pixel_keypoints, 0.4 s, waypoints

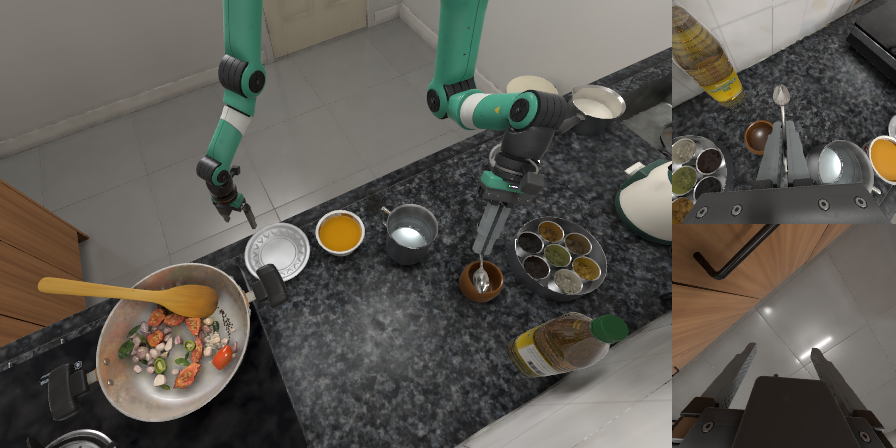R -298 -7 1050, 3 51 86, -96 -23 18, 80. L 274 43 632, -16 89 43, -99 -17 -2, 6. Base. Camera 1595, -5 -48 -87

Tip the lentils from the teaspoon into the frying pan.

R392462500419501500390490500 L714449578693532580702530583
